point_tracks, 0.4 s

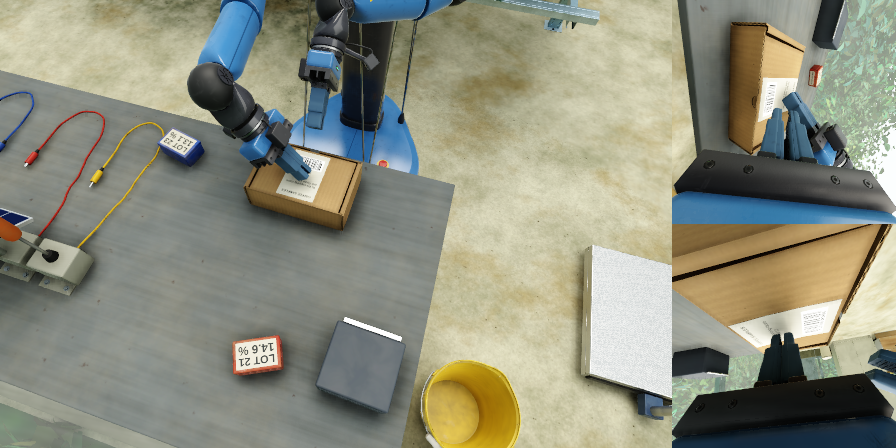R -68 -103 770, 61 54 58, 35 -84 42, 4. L -41 -201 774, -18 98 12, -17 9 -98, 9. Base. Camera 1537, 0 -45 -90
0: (256.3, 129.1, 0.700)
1: (298.1, 175.5, 0.765)
2: (302.7, 166.0, 0.775)
10: (324.8, 58.9, 0.760)
11: (312.8, 120.0, 0.760)
12: (315.9, 122.4, 0.789)
base: (0.000, 0.000, 0.000)

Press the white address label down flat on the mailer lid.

0: (250.5, 146.6, 0.697)
1: (292.4, 192.4, 0.762)
2: (297.7, 181.4, 0.773)
10: (348.1, 53.2, 0.737)
11: (333.2, 113.6, 0.712)
12: (340.0, 121.0, 0.790)
